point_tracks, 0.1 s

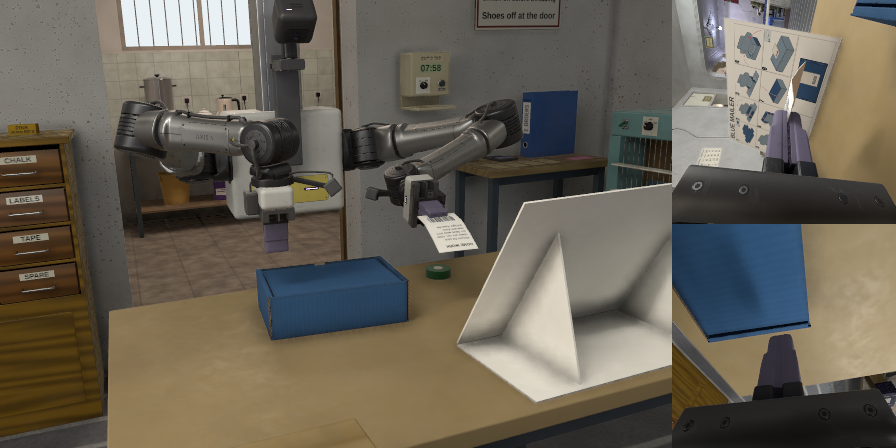R -101 34 1002, 3 97 24, 25 23 -94, 0. L 193 -17 1145, 27 40 -88, -1 91 41, 0. Base. Camera 431, -3 -97 -24
0: (271.2, 173.0, 0.973)
1: (274.5, 241.9, 1.011)
2: (276.3, 244.9, 0.992)
10: (411.2, 192.1, 1.250)
11: (434.5, 218.9, 1.149)
12: (435.4, 209.3, 1.141)
base: (0.000, 0.000, 0.000)

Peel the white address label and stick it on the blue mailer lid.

0: (271.0, 173.0, 0.973)
1: (274.3, 241.8, 1.012)
2: (276.2, 244.9, 0.992)
10: (379.4, 195.2, 1.232)
11: (399.1, 223.5, 1.131)
12: (399.8, 213.9, 1.123)
